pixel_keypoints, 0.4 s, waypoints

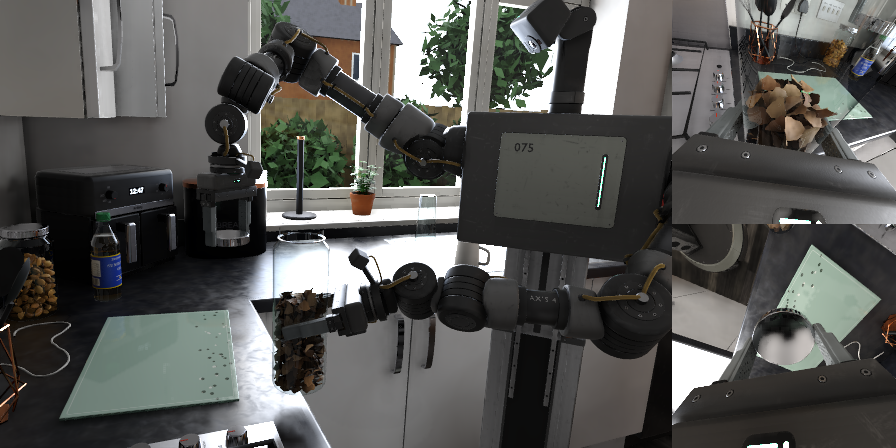R -206 22 932, -3 98 20, -53 15 -83, 77. L -69 161 820, -96 25 11, 5 -20 98, 91. Camera 473, 4 -98 -20

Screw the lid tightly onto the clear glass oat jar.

R432356387438456398426468383 L528615500462623494455658506
